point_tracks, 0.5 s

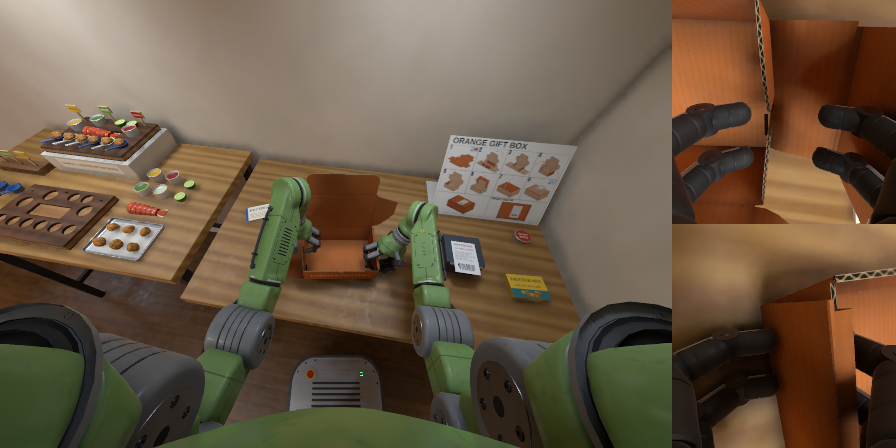R 125 148 780, -49 67 56, -87 -36 -33, 10, tips 19 -13 128, 18 13 128, -18 15 127, -18 -12 127. L -121 77 736, -5 58 81, -100 0 -7, 44, tips 18 30 130, 18 -30 131, -18 -31 131, -18 30 131. Base. Head 0 54. Camera 1594, 0 -58 -81
0: (392.6, 244.0, 0.713)
1: (374.5, 266.7, 0.785)
2: (367.3, 264.1, 0.775)
3: (0.019, -0.013, 0.128)
4: (0.018, 0.013, 0.128)
5: (-0.018, 0.015, 0.127)
6: (-0.018, -0.012, 0.127)
10: (294.7, 225.3, 0.639)
11: (288.2, 246.4, 0.734)
12: (307.9, 246.3, 0.738)
13: (0.018, 0.030, 0.130)
14: (0.018, -0.030, 0.131)
15: (-0.018, -0.031, 0.131)
16: (-0.018, 0.030, 0.131)
base: (0.000, 0.000, 0.000)
head: (-0.001, 0.950)

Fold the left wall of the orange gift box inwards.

0: (392.0, 245.3, 0.720)
1: (372.6, 267.7, 0.788)
2: (368.0, 266.0, 0.781)
4: (0.018, 0.008, 0.125)
5: (-0.018, 0.010, 0.125)
6: (-0.018, -0.006, 0.125)
10: (297.7, 229.6, 0.661)
11: (294.6, 249.8, 0.758)
12: (309.7, 249.4, 0.759)
13: (0.018, 0.023, 0.130)
14: (0.018, -0.023, 0.131)
15: (-0.018, -0.023, 0.131)
16: (-0.018, 0.023, 0.131)
